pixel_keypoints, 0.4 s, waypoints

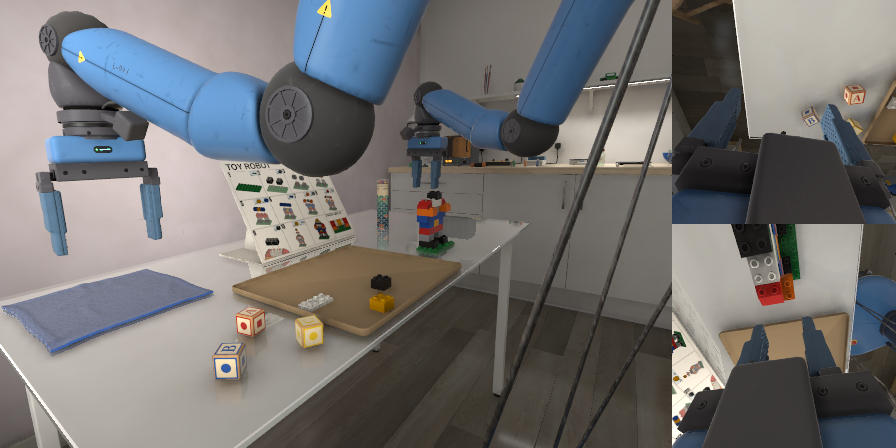R 243 -110 989, 1 98 22, 78 13 -61, 41. L -287 16 464, 3 98 18, 71 -15 69, 94. Base. Camera 276, -3 -98 -19

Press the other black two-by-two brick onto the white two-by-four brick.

R571400380560474381583477376 L261373500 B500500500
